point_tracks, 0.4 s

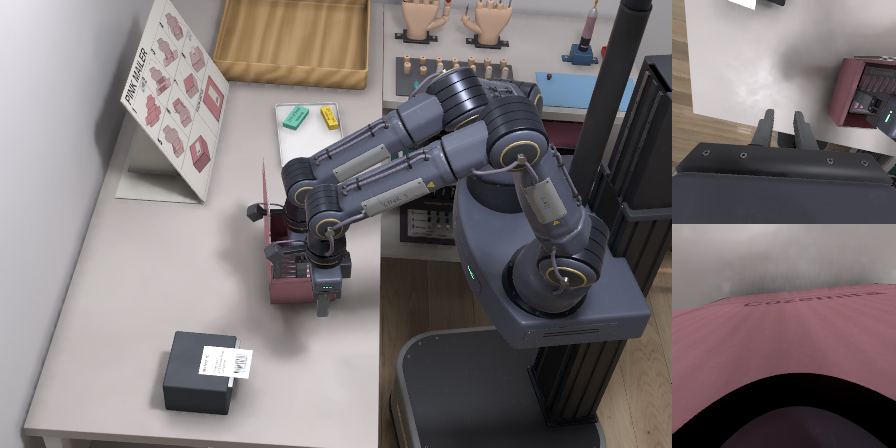R -72 81 1841, -5 70 71, -11 -71 69, 70. L -26 138 1642, -5 70 71, -13 -71 70, 26. Base. Camera 1393, 5 -71 -71
0: (299.8, 221.1, 1.756)
1: (300.2, 281.2, 1.810)
2: (296.3, 247.4, 1.872)
10: (323.5, 255.1, 1.557)
11: (319.0, 291.5, 1.658)
12: (322.0, 311.7, 1.626)
base: (0.000, 0.000, 0.000)

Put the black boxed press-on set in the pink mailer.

0: (300.2, 227.4, 1.768)
1: (300.6, 289.9, 1.816)
2: (296.0, 250.6, 1.889)
10: (323.7, 254.9, 1.557)
11: (319.2, 291.4, 1.658)
12: (322.2, 311.6, 1.626)
